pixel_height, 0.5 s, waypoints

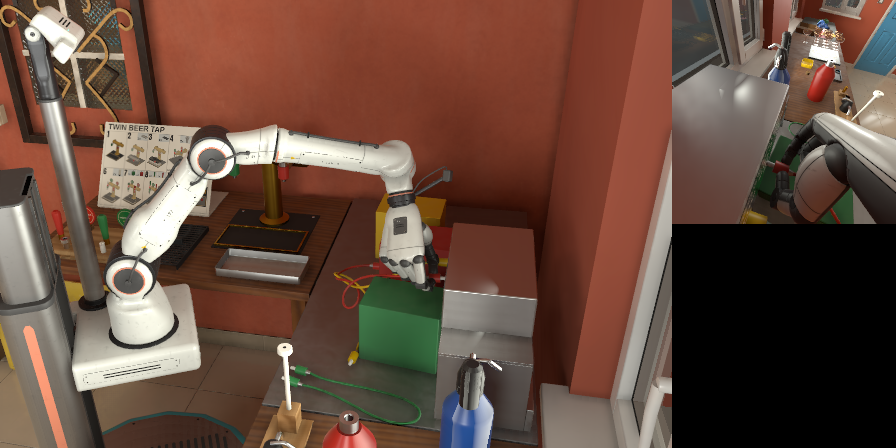R 208 873 1327, 41 91 9, -30 23 -93, 3, tips 25 49 153, 25 82 158, 9 64 88, -14 61 79, -32 60 72. Base. Camera 1072, -1 48 88, 100 2 0

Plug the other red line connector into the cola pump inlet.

R434278203500500500497t503531482i507470480m500500500r500500500l501500500 B500500500
